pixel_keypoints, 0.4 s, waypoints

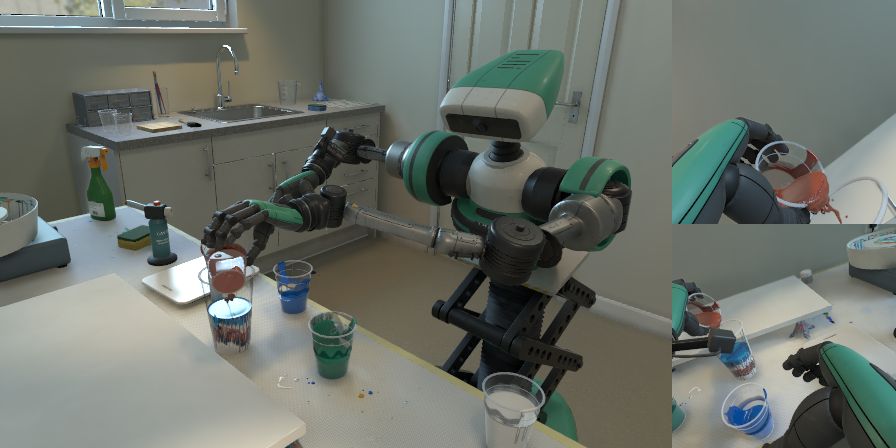R -85 -4 1094, 15 86 -48, -98 7 -19, 92, tips 15 -7 124, 21 101 125, 4 100 125, -13 101 121, -27 99 105. L -181 48 838, -57 76 -31, 50 62 60, 60, tips 16 -10 124, 21 -85 125, 4 -85 125, -13 -81 122, -28 -81 109. Camera 535, 0 -94 -35

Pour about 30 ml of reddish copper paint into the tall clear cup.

R453427500487493501432498499t499499500i500500500m500500501r500500500l500502500 L436458468401556491377528490t500482498i500509500m500505499r501502500l500499500
